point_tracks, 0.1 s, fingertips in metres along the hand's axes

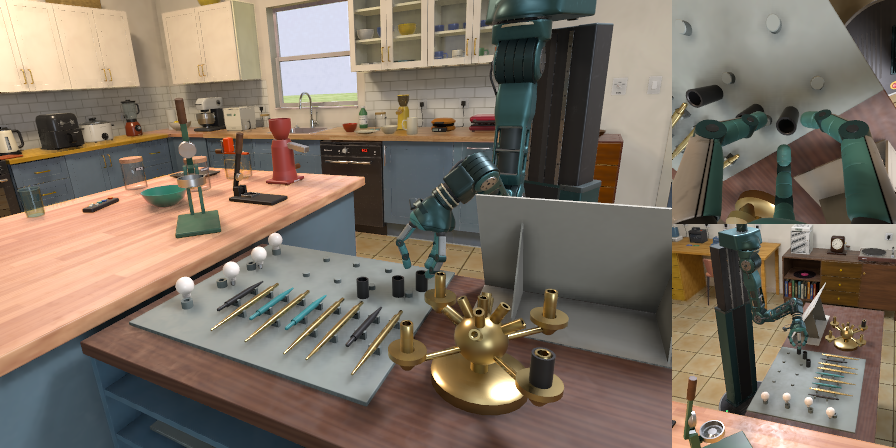R 196 95 986, -15 94 30, 97 20 -12, 46, tips 0 -31 152, 27 16 152, -27 16 153. Base. Camera 481, -6 -95 -31
0: (432.8, 214.7, 0.950)
1: (406.8, 261.7, 0.990)
2: (435.7, 267.7, 0.982)
3 thumb: (0.000, -0.031, 0.152)
4 index: (0.027, 0.016, 0.152)
5 middle: (-0.027, 0.016, 0.153)
base: (0.000, 0.000, 0.000)

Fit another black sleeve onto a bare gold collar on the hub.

0: (432.6, 220.7, 0.954)
1: (406.6, 267.2, 0.994)
2: (435.5, 273.3, 0.986)
3 thumb: (0.000, -0.032, 0.152)
5 middle: (-0.028, 0.016, 0.153)
